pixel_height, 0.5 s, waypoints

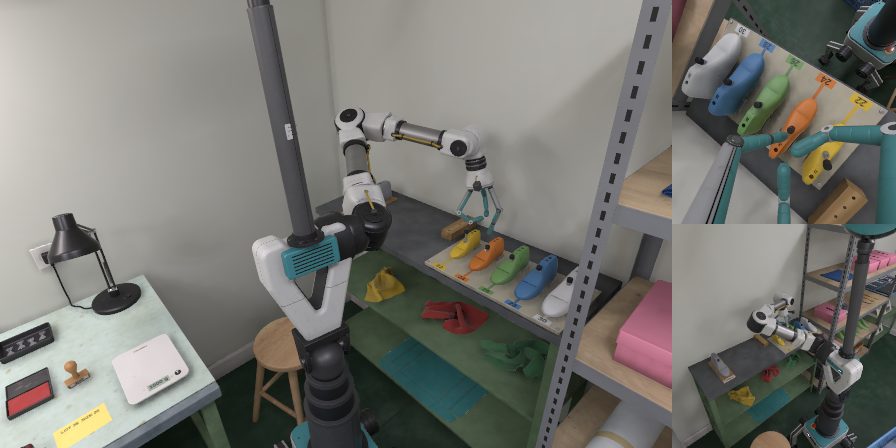R 415 699 1123, 19 96 -22, -63 29 72, 8, tips 0 0 200, 13 8 146, -14 8 146. Base. Camera 813, -4 49 87, 100 9 0

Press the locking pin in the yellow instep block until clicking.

R471225104500500500501t500500500i500500500m500500500
